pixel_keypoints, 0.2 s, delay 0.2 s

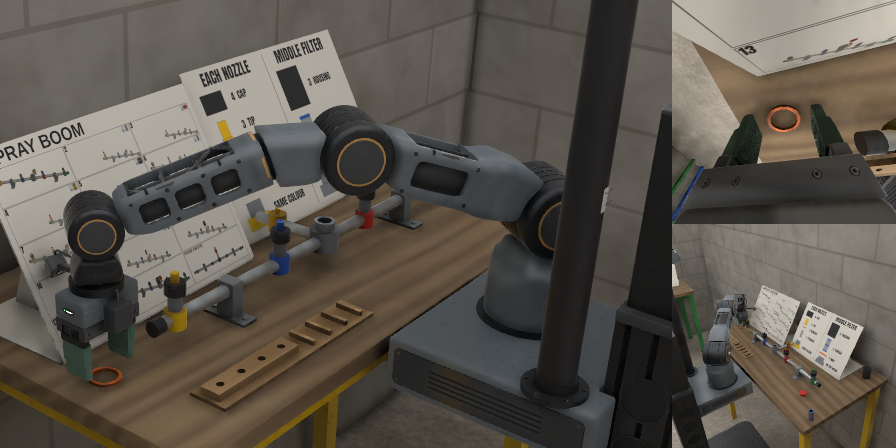R -307 172 1462, -4 91 42, 59 -31 75, 62. Base. Camera 798, 5 -91 -41

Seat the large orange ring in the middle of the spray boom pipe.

R264583499245724499291687499 B500500500
